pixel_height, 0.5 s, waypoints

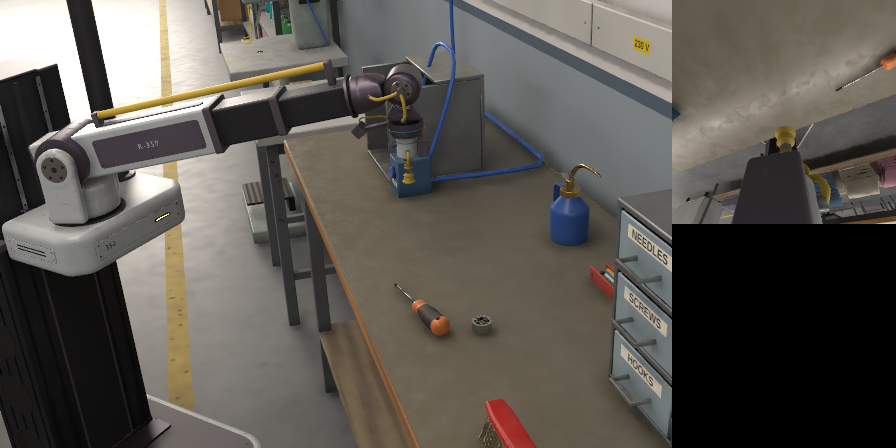R 86 631 1531, 0 100 0, -2 0 -100, 40. Camera 795, -4 42 91, 100 9 0

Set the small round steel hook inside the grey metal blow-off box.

R452244114499480500500
